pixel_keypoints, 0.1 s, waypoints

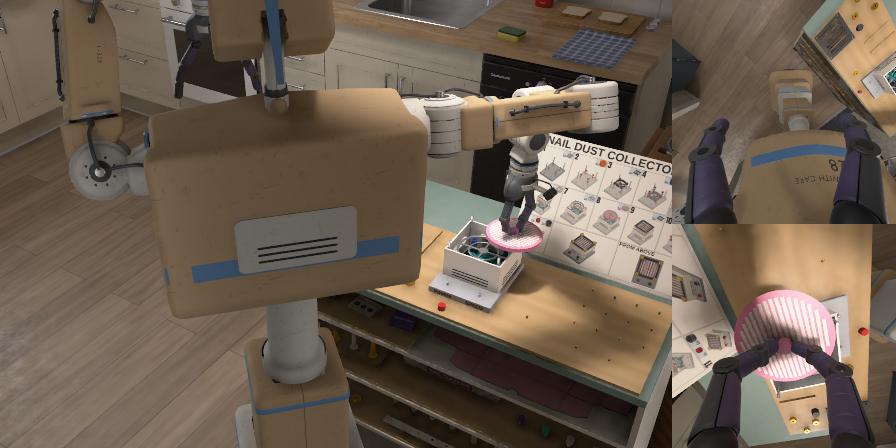R 409 7 1723, 2 83 56, -78 37 -51, 13, tips 0 -14 146, 0 15 146. L -224 -259 1434, 2 83 56, 97 -14 18, 126, tips 0 75 146, 0 -74 147. Base. Camera 1148, -2 -83 -56

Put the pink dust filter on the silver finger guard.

R654435514652499511647504515t500507497i500489496 L375203499420289499343301499 B500500500
